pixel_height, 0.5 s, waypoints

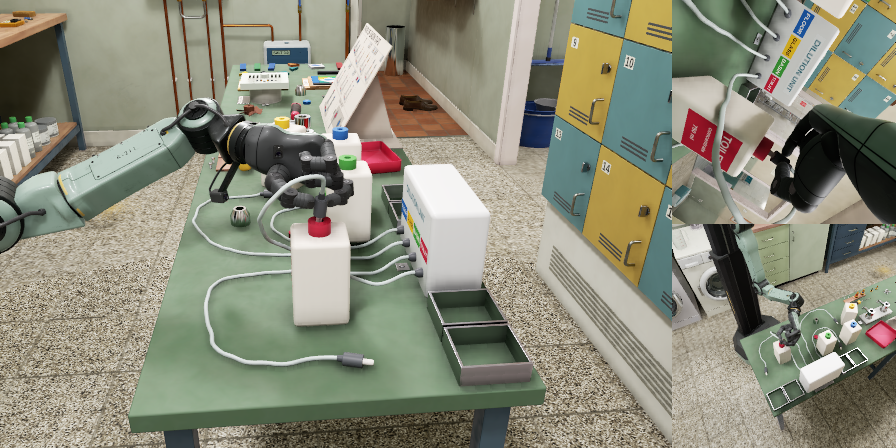R -16 330 730, 34 13 -93, 94 5 34, 5, tips 23 39 129, 24 70 131, 8 55 76, -14 52 67. Camera 516, 0 45 90, 100 0 0

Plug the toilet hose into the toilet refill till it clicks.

R321204183500500500495t502519490i504482489m500500499r500500500
